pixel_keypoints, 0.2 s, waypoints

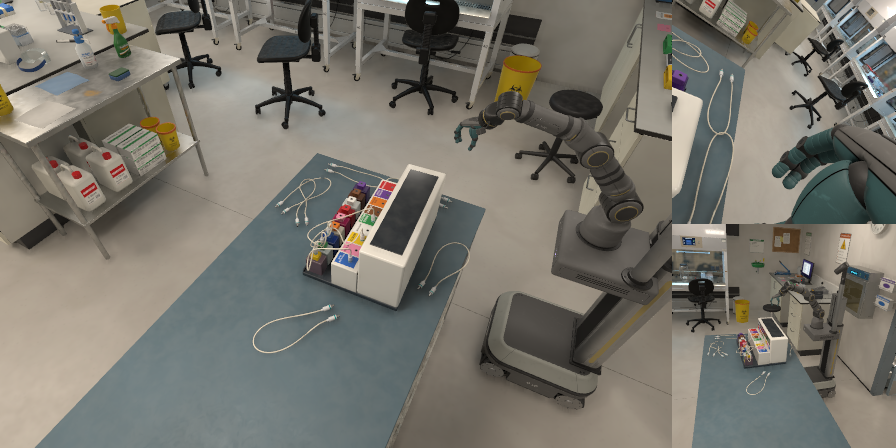R 424 -265 1335, 0 69 73, -50 -63 60, 40, tips 13 13 104, 20 65 105, 5 66 105. Base. Camera 1977, -1 -69 -72

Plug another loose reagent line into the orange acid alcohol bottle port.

R635331500634387498619371502t500500500i500500500 B504529500
